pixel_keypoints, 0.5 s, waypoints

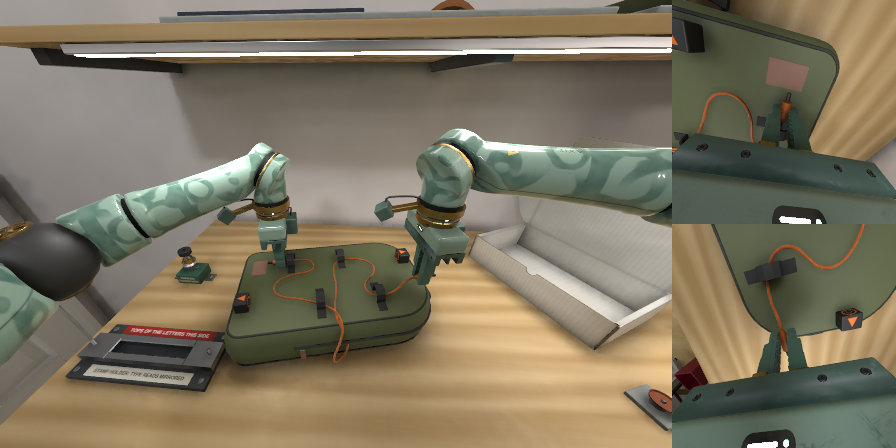R 160 95 421, 0 85 53, -14 -52 84, 11. L -125 81 508, 0 85 53, -14 -52 84, 11. Base. Head 0 32. Camera 1255, 0 -85 -53

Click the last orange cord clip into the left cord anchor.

R587486535577571541573561519 L419472445430541444429550460 B500500500
